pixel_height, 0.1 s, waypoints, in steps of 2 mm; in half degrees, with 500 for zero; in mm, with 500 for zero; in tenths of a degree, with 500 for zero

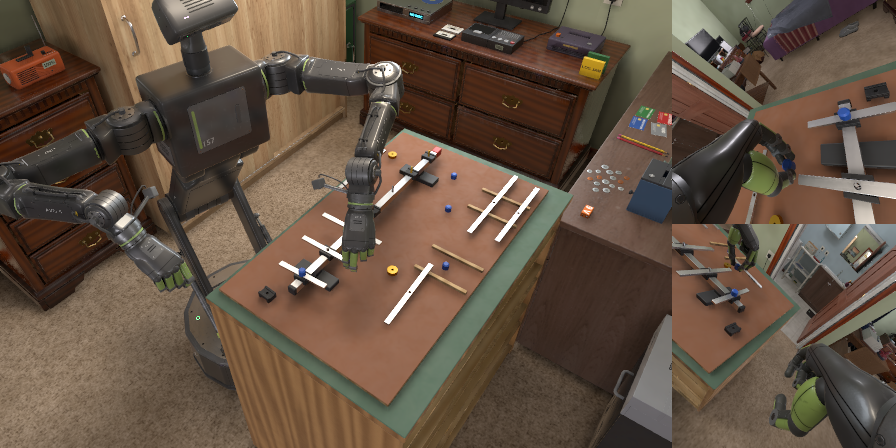R -383 914 757, 0 100 1, 89 0 -46, 15, tips 18 26 107, 17 68 107, 6 43 74, -10 40 66, -21 39 60. L 14 968 861, 1 100 -1, 12 1 99, 10, tips 14 -32 124, 24 -56 126, 7 -58 125, -9 -41 57, -21 -39 52. Base. Camera 1926, -2 70 72, 100 3 0

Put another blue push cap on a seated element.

R174282506500500500501t500500501i500500500m500500500r500500499l501500500 L329237490501501500490t502485496i498509497m499506498r499499499l500499499 B500500500
